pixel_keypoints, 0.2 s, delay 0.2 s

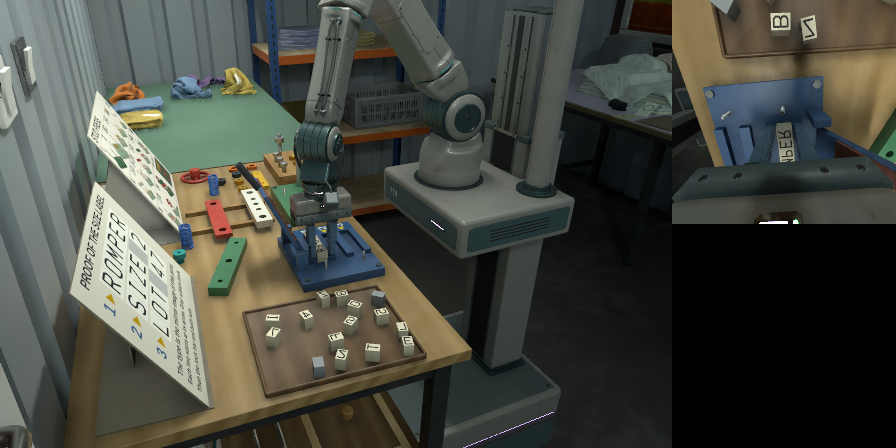R -28 50 1045, 1 89 45, -94 16 -30, 29. Base. Camera 569, -1 -89 -46

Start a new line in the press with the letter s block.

R486426448
